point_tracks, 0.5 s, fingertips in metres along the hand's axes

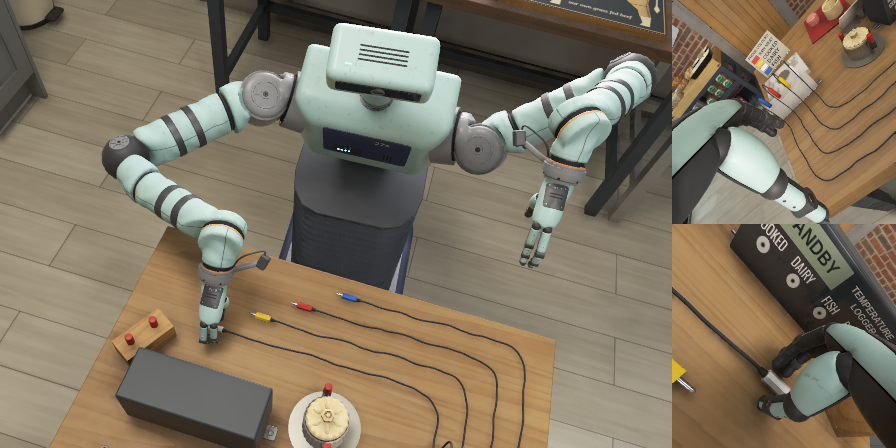R -229 197 1167, -9 55 83, -26 79 -56, 30, tips 12 18 105, 20 61 106, 5 61 105. L 324 21 1028, -9 55 83, 21 -80 56, 81, tips 13 10 103, 18 -89 104, 3 -90 105. Base. Camera 1110, 9 -55 -83
0: (210.7, 297.6, 1.067)
1: (220.2, 314.5, 1.180)
2: (210.7, 337.4, 1.153)
3 thumb: (0.012, 0.018, 0.105)
4 index: (0.020, 0.061, 0.106)
5 middle: (0.005, 0.061, 0.105)
10: (555.0, 193.5, 0.928)
11: (528.1, 211.8, 1.056)
12: (526.0, 260.4, 1.000)
13 thumb: (0.013, 0.010, 0.103)
14 index: (0.018, -0.089, 0.104)
15 middle: (0.003, -0.090, 0.105)
base: (0.000, 0.000, 0.000)

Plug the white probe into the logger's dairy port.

0: (210.7, 298.1, 1.067)
1: (219.2, 317.3, 1.178)
2: (211.8, 335.1, 1.156)
3 thumb: (0.013, 0.023, 0.104)
4 index: (0.020, 0.054, 0.106)
5 middle: (0.005, 0.055, 0.105)
10: (554.8, 194.2, 0.928)
11: (527.9, 212.2, 1.056)
12: (525.8, 261.0, 1.000)
